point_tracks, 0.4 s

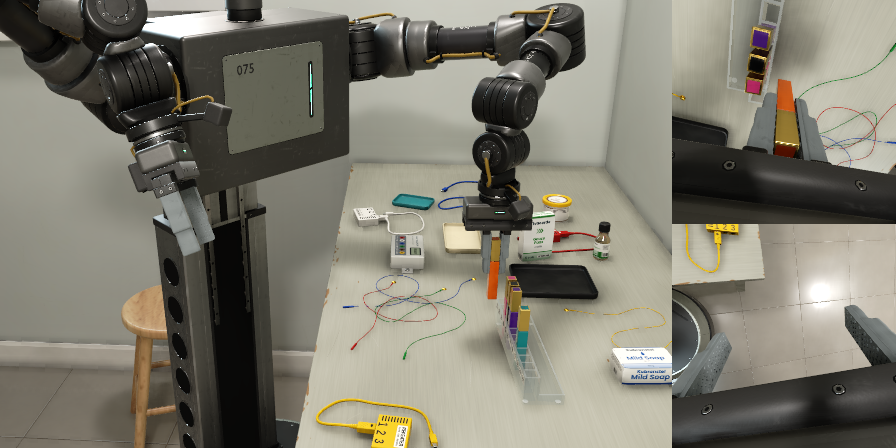R -172 18 933, 34 93 9, 2 9 -100, 110. L 275 72 1311, 2 93 36, -100 1 3, 15. Camera 1500, -1 -92 -39
0: (160.9, 146.2, 0.922)
1: (204.2, 232.1, 0.998)
2: (187.1, 243.5, 0.868)
10: (497.0, 199.1, 1.268)
11: (482.6, 264.1, 1.311)
12: (503.0, 264.1, 1.310)

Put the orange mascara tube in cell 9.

0: (160.7, 146.6, 0.921)
1: (204.1, 232.6, 0.997)
2: (186.8, 244.1, 0.868)
10: (505.4, 221.9, 1.178)
11: (494.3, 290.9, 1.221)
12: (506.7, 290.9, 1.220)
